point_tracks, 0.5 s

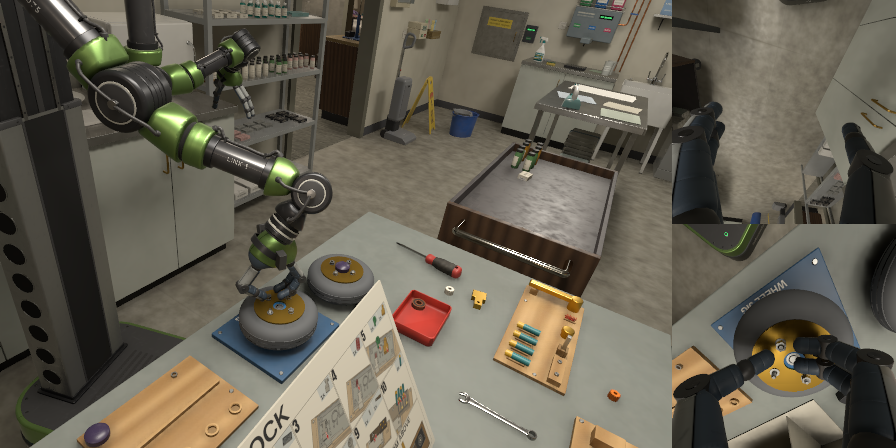R -128 145 852, -11 85 51, 87 -17 47, 18, tips 0 -18 130, 12 17 130, -12 16 130. L -361 -401 1504, -5 79 61, -91 -29 29, 126, tips 0 75 145, 12 -74 147, -12 -74 147. Base. Camera 648, 12 -86 -50
0: (272.3, 246.7, 0.790)
1: (261.0, 299.0, 0.843)
2: (279.0, 294.2, 0.861)
3: (0.000, -0.018, 0.130)
4: (0.012, 0.017, 0.130)
5: (-0.012, 0.016, 0.130)
10: (228.1, 73.6, 1.431)
11: (214.1, 103.9, 1.525)
12: (249.3, 112.5, 1.482)
13: (0.000, 0.075, 0.145)
14: (0.012, -0.074, 0.147)
15: (-0.012, -0.074, 0.147)
base: (0.000, 0.000, 0.000)

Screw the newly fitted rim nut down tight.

0: (273.4, 245.8, 0.799)
1: (271.5, 301.8, 0.844)
2: (269.3, 289.3, 0.875)
3: (0.000, -0.018, 0.129)
5: (-0.012, 0.017, 0.130)
10: (228.0, 73.6, 1.431)
11: (214.0, 103.9, 1.525)
12: (249.3, 112.5, 1.482)
